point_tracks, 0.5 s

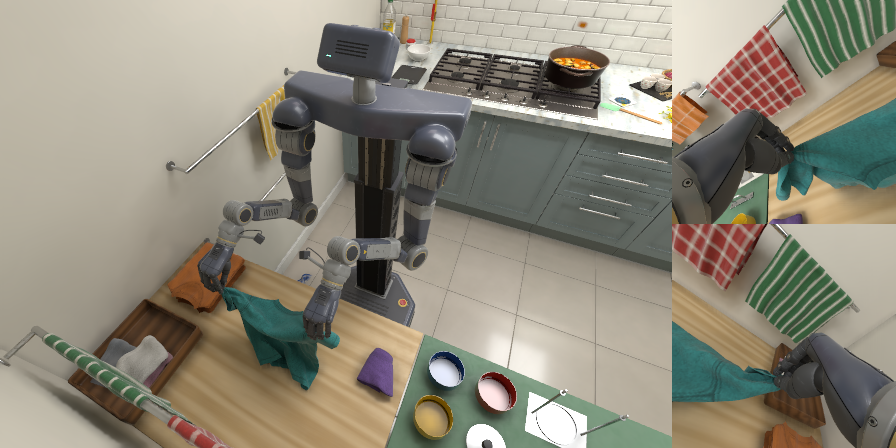R -351 195 1023, -10 85 52, -46 42 -78, 0, tips 15 39 125, 23 50 126, 4 49 125, -13 47 122, -28 49 109. L -62 290 916, -10 85 51, 43 -43 80, 0, tips 15 -39 125, 21 -52 126, 4 -51 125, -13 -47 122, -28 -49 109. Base. Camera 1899, -6 -66 -75
0: (215.3, 255.6, 0.961)
1: (221.0, 285.6, 1.031)
2: (216.2, 289.4, 1.015)
3: (0.015, 0.039, 0.125)
4: (0.023, 0.050, 0.126)
5: (0.004, 0.049, 0.125)
6: (-0.013, 0.047, 0.122)
7: (-0.028, 0.049, 0.109)
10: (315.0, 297.4, 0.855)
11: (313.9, 327.8, 0.924)
12: (310.3, 332.8, 0.909)
13: (0.015, -0.039, 0.125)
14: (0.021, -0.052, 0.126)
15: (0.004, -0.051, 0.125)
16: (-0.013, -0.047, 0.122)
17: (-0.028, -0.049, 0.109)
base: (0.000, 0.000, 0.000)

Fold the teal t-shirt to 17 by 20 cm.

0: (203.8, 247.9, 0.902)
1: (207.3, 283.0, 0.961)
2: (202.0, 286.5, 0.944)
3: (0.019, 0.069, 0.111)
4: (0.019, 0.031, 0.117)
5: (0.005, 0.040, 0.121)
6: (-0.013, 0.048, 0.122)
7: (-0.028, 0.050, 0.109)
10: (310.6, 292.1, 0.795)
11: (307.2, 328.7, 0.853)
12: (303.3, 333.5, 0.836)
13: (0.019, -0.070, 0.110)
14: (0.019, -0.034, 0.118)
15: (0.005, -0.043, 0.122)
17: (-0.028, -0.050, 0.109)
